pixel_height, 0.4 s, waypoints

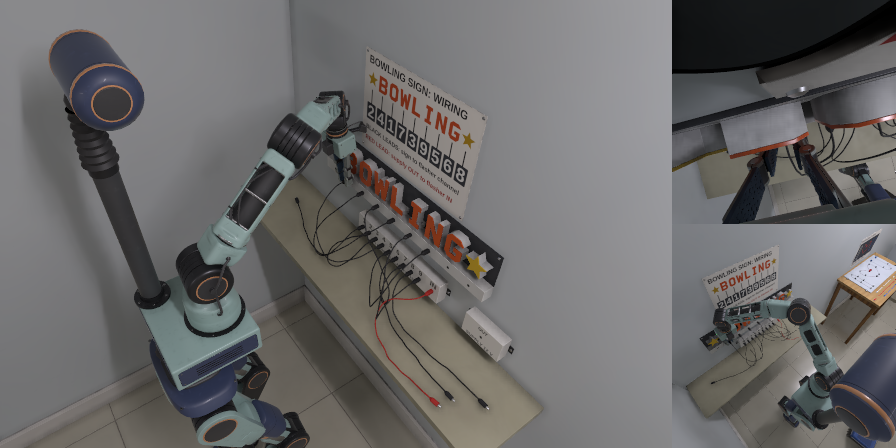R 34 968 1247, 14 98 10, 57 0 -82, 22. Base. Camera 1205, 0 68 73, 100 -1 0

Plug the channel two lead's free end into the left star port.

R331166269500481500500 B500500500
